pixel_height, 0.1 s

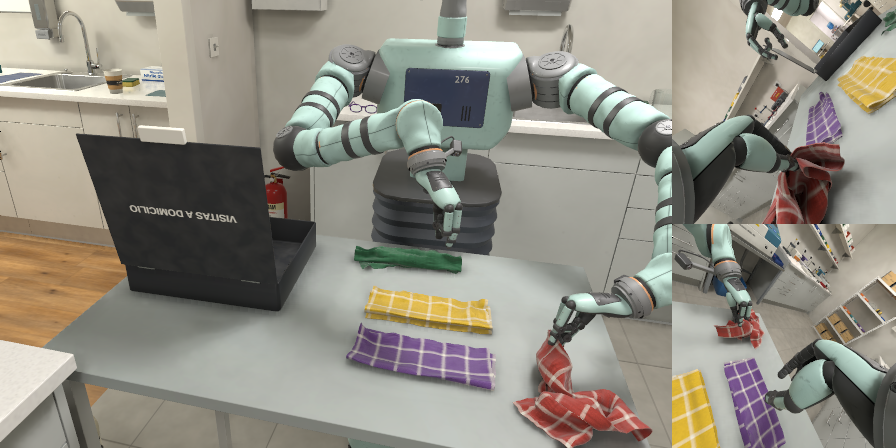R 188 393 776, 4 100 -1, 26 -2 -96, 13, tips 13 22 105, 13 57 105, 6 37 62. L 360 520 663, -46 88 -12, 88 47 6, 0, tips 13 -33 106, 14 -44 106, 6 -38 53. Base. Camera 598, 0 43 90, 100 -1 0

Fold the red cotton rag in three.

R445228217498487508501t500499500i500500500m500500500 L559331097501500495501t501484495i502513495m500500499 B500500500
